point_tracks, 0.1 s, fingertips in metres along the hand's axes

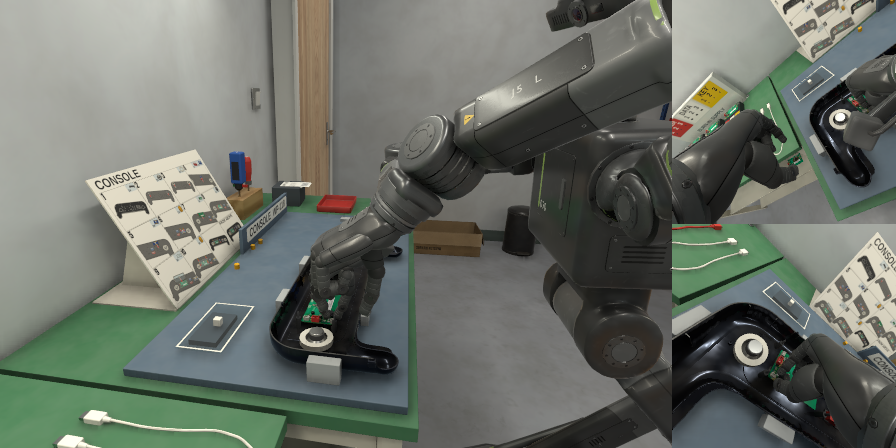R -8 162 725, -1 95 32, -99 -4 9, 0, tips 15 36 124, 16 56 126, 6 44 72, -10 40 65, -22 39 58. L 10 103 512, -1 95 32, 98 7 -17, 25, tips 15 -19 125, 15 -74 126, 7 -44 74, -10 -40 66, -21 -39 60. Base. Camera 428, 1 -95 -32
0: (330.8, 250.5, 0.687)
1: (336.1, 311.2, 0.725)
2: (325.3, 310.5, 0.726)
3 thumb: (0.015, 0.036, 0.124)
4 index: (0.016, 0.056, 0.126)
5 middle: (0.006, 0.044, 0.072)
6 ring: (-0.010, 0.040, 0.065)
7 little: (-0.022, 0.039, 0.058)
10: (344.5, 214.3, 0.473)
11: (359.9, 304.1, 0.509)
12: (326.0, 300.7, 0.516)
13 thumb: (0.015, -0.019, 0.125)
14 index: (0.015, -0.074, 0.126)
15 middle: (0.007, -0.044, 0.074)
16 ring: (-0.010, -0.040, 0.066)
17 little: (-0.021, -0.039, 0.060)
base: (0.000, 0.000, 0.000)

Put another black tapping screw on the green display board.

0: (330.7, 251.1, 0.688)
1: (336.1, 311.7, 0.725)
2: (325.3, 311.1, 0.727)
3 thumb: (0.015, 0.035, 0.124)
4 index: (0.016, 0.057, 0.126)
7 little: (-0.021, 0.039, 0.059)
10: (344.4, 214.3, 0.474)
11: (359.9, 304.2, 0.509)
12: (325.9, 300.7, 0.516)
13 thumb: (0.015, -0.020, 0.125)
14 index: (0.015, -0.075, 0.126)
15 middle: (0.007, -0.043, 0.074)
16 ring: (-0.010, -0.040, 0.065)
